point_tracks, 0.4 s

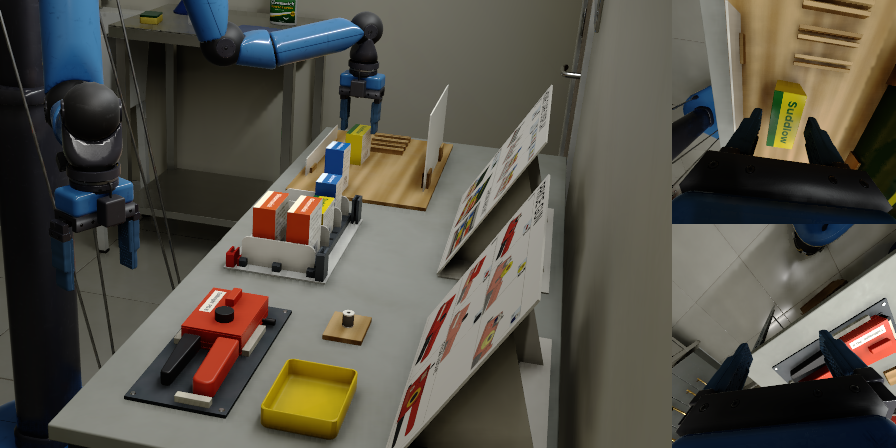R -328 61 1275, -6 93 37, 65 -25 72, 94. L 54 -226 2135, -6 93 37, 96 16 -24, 60. Base. Camera 683, 6 -92 -38
0: (93.4, 185.6, 1.231)
1: (61.1, 279.8, 1.234)
2: (130.1, 256.3, 1.316)
10: (362.0, 73.7, 2.090)
11: (375.1, 127.4, 2.125)
12: (341.7, 122.7, 2.144)
base: (0.000, 0.000, 0.000)

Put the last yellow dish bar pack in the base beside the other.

10: (361.4, 81.6, 2.096)
11: (374.5, 135.0, 2.131)
12: (341.2, 130.3, 2.150)
